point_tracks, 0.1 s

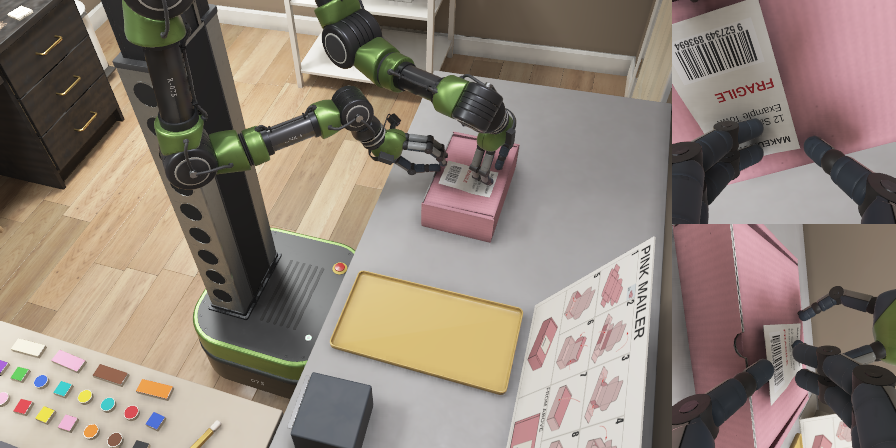R 222 -135 1419, 94 30 16, 30 -51 -81, 16, tips 0 -17 145, 12 16 147, -12 16 146. L 340 -116 1407, 12 65 75, 69 -60 41, 32, tips 0 25 145, 12 -25 147, -12 -24 147. Base. Camera 1096, -9 -66 -75
0: (385.5, 144.1, 1.400)
1: (432.9, 166.1, 1.433)
2: (439.8, 156.5, 1.404)
3: (0.000, -0.017, 0.145)
4: (0.012, 0.016, 0.147)
5: (-0.012, 0.016, 0.146)
10: (494.9, 127.7, 1.317)
11: (498.3, 162.8, 1.418)
12: (484.0, 176.4, 1.397)
13: (0.000, 0.025, 0.145)
14: (0.012, -0.025, 0.147)
15: (-0.012, -0.024, 0.147)
base: (0.000, 0.000, 0.000)

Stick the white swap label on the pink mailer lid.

0: (384.1, 143.9, 1.401)
1: (431.5, 165.9, 1.435)
2: (438.4, 156.4, 1.406)
10: (494.2, 131.0, 1.324)
11: (498.0, 164.3, 1.427)
12: (482.6, 179.3, 1.404)
14: (0.012, -0.026, 0.148)
15: (-0.012, -0.031, 0.149)
